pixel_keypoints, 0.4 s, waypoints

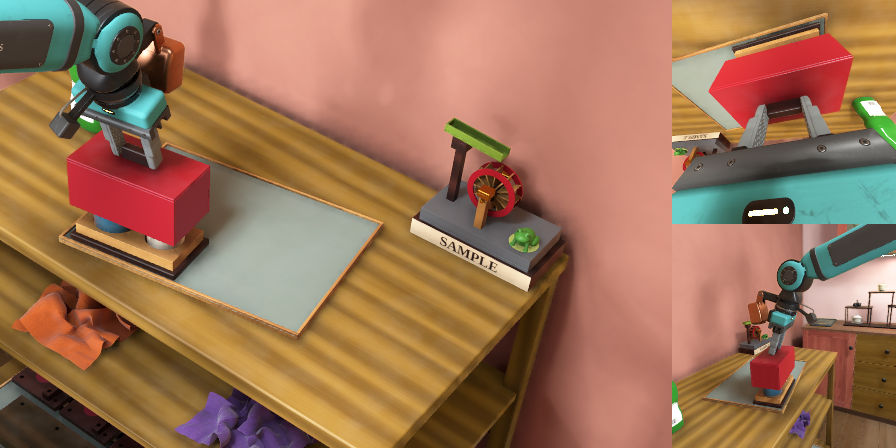R -263 -96 1476, 6 57 82, -89 -34 30, 46. Camera 1032, 9 -78 -62

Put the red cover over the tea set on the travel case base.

R283339517320436517283414515
